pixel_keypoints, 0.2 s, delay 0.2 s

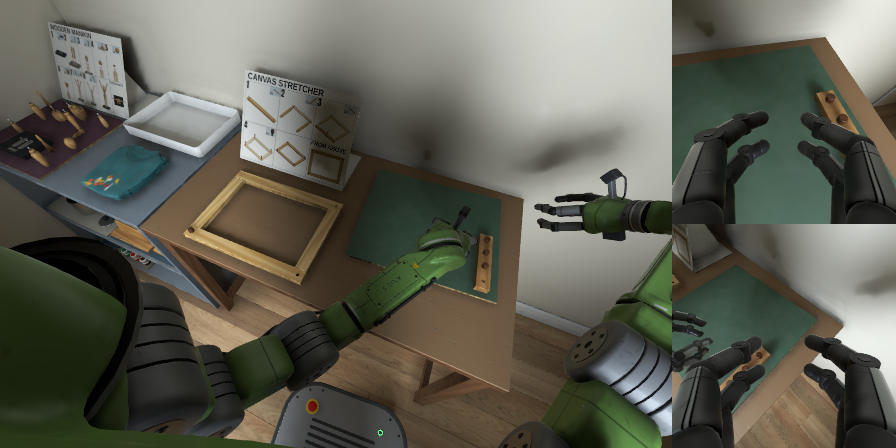R 518 -32 678, -27 -11 96, 92 -31 23, 46, tips 18 -31 147, 18 31 146, -18 31 146, -18 -31 146. L 314 29 765, 45 -10 89, 79 49 -35, 34, tips 18 25 147, 18 -25 146, -18 -24 146, -18 24 146. Base. Head 18 54. Camera 725, 0 -59 -81

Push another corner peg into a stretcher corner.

R774484500704484501723474499t500500500i500500500m500500500r500500500 L650551455661546458641529461t500500500i500500500m500500500r500500500 B500500500 E499500
